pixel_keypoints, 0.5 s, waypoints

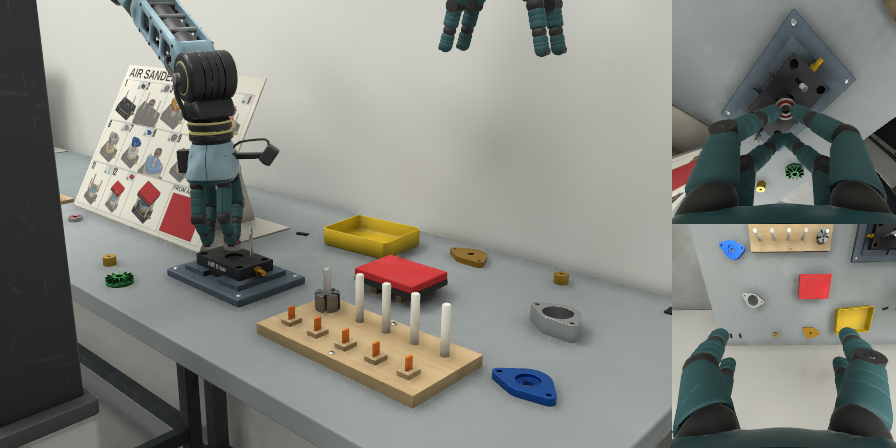R 196 -217 852, 0 96 29, -71 -20 68, 112, tips 19 -66 131, 19 66 131, -19 66 131, -19 -66 131. L -164 15 1013, 4 96 28, -8 28 -96, 9, tips 19 14 129, 19 -11 129, -19 -5 132, -19 5 132. Base. Camera 1258, -1 -96 -29

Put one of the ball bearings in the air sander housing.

R669104500 L377404504383530508387524500t500491497i500515493m500523487r500477487 B500500500
